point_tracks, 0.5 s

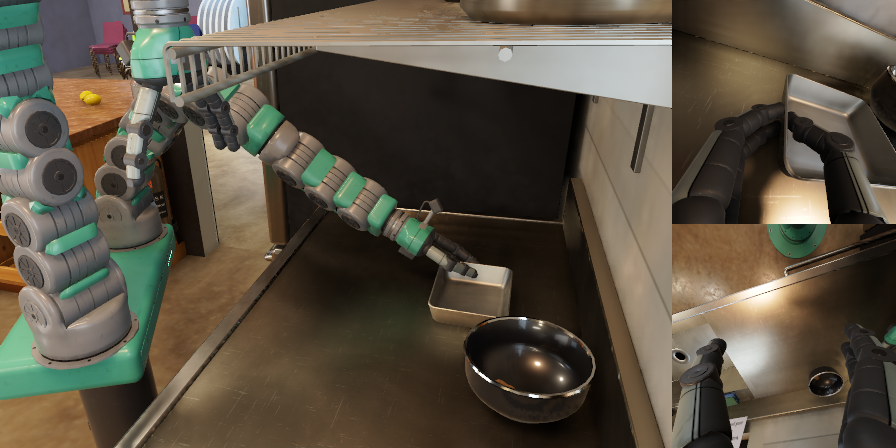R -183 -84 635, 4 91 42, 51 -38 77, 126, tips 0 -75 146, 12 74 147, -12 74 147. L 251 87 982, 83 52 -19, -32 17 -93, 0, tips 0 7 145, 12 -6 145, -12 -8 146. Camera 1448, -4 -91 -42
0: (167.0, 50.2, 0.585)
1: (135.5, 172.0, 0.579)
2: (224.9, 138.4, 0.692)
3: (0.000, -0.075, 0.146)
4: (0.012, 0.074, 0.147)
5: (-0.012, 0.074, 0.147)
10: (413.9, 235.4, 1.005)
11: (468.4, 270.6, 0.973)
12: (469.3, 267.9, 0.991)
13: (0.000, 0.007, 0.145)
14: (0.012, -0.006, 0.145)
15: (-0.012, -0.008, 0.146)

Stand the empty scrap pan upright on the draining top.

10: (413.4, 239.5, 1.010)
11: (467.6, 274.7, 0.976)
12: (468.5, 272.3, 0.995)
13: (0.000, 0.008, 0.145)
14: (0.012, -0.007, 0.145)
15: (-0.012, -0.009, 0.146)
